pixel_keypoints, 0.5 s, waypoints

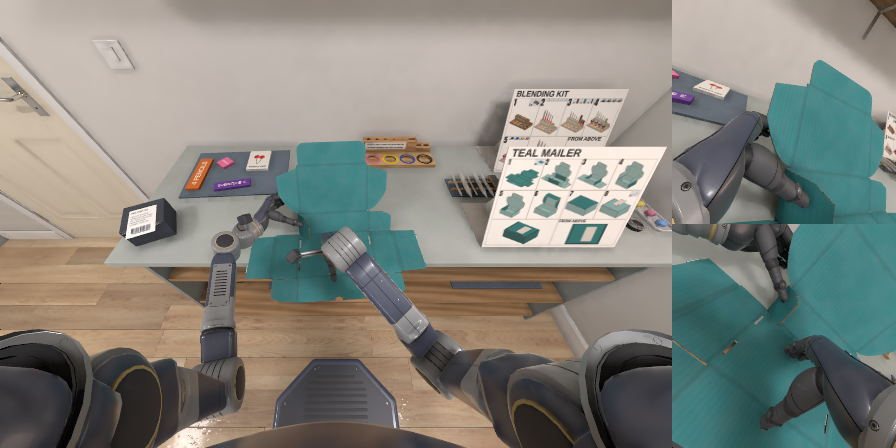R -16 106 662, 2 67 75, -17 -73 66, 96, tips 15 -12 123, 21 105 124, 4 106 125, -13 107 122, -29 105 102. L -127 -51 717, 88 -3 48, 25 88 -40, 96, tips 16 14 122, 21 -105 124, 4 -107 125, -13 -107 122, -27 -102 103. Base. Head 0 52. Camera 608, 0 -62 -79

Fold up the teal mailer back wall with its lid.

R492517519497580512491536509t499501500i500500500m501500502r500500500l500500500 L425474510466495513460454507t500498501i501499500m500500500r500500500l500498498 B500500500 E496496
